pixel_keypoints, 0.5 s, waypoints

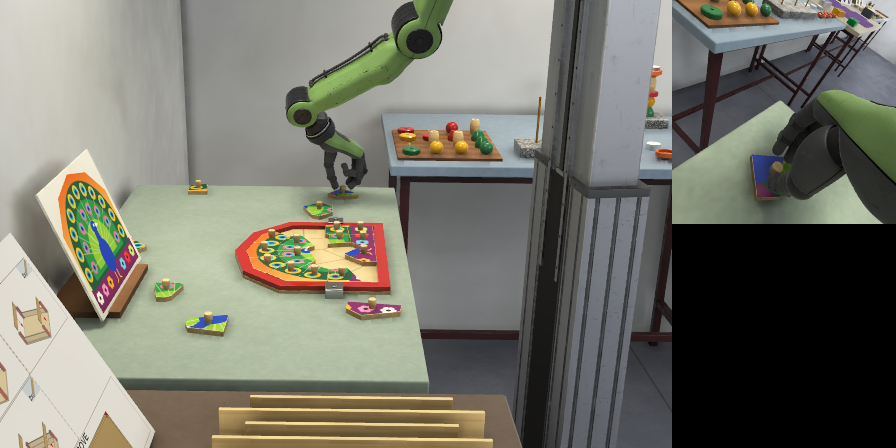R 15 -93 2004, -4 88 48, 94 -13 31, 19, tips 15 30 125, 24 65 125, 6 64 125, -10 40 66. Base. Camera 1404, 1 -94 -34

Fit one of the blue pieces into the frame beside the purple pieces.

R508367502501441503510440500t500510500i500491500m500489500r500500500 B500500500
